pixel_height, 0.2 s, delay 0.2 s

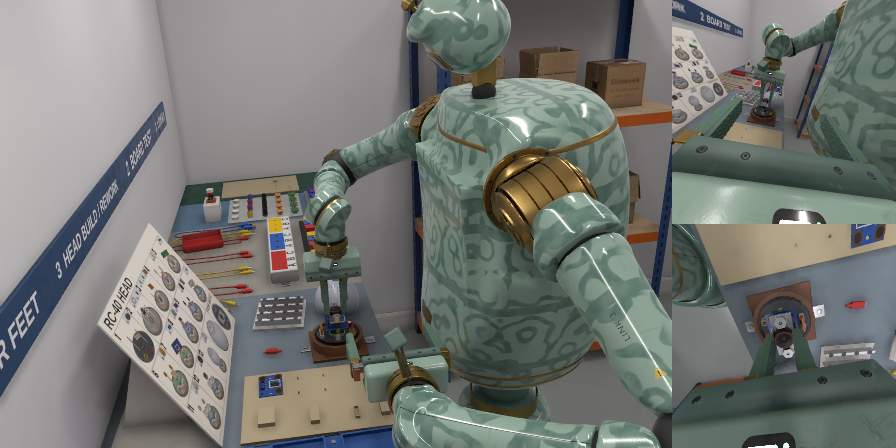R -45 623 1094, 0 100 -1, -99 -1 -13, 24. L 47 510 790, -13 1 99, 99 0 13, 110. Base. Camera 718, -3 37 93, 100 7 0

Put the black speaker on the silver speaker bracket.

R334306095500500500511 L389336208500500500500 B500500500
